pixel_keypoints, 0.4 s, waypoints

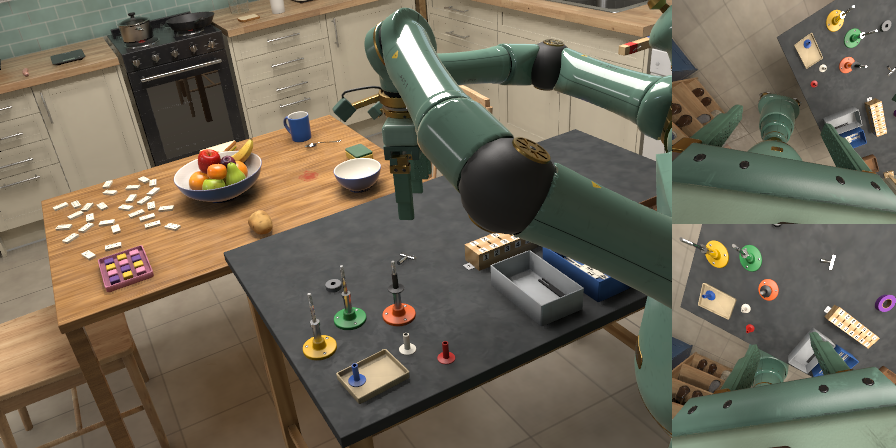R 167 -91 1286, 15 86 49, 32 -51 80, 70. L 112 -49 943, 14 86 49, 28 -51 81, 110. Camera 899, -14 -86 -49

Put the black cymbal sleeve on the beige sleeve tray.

R553418530554511537563487520 L569330500
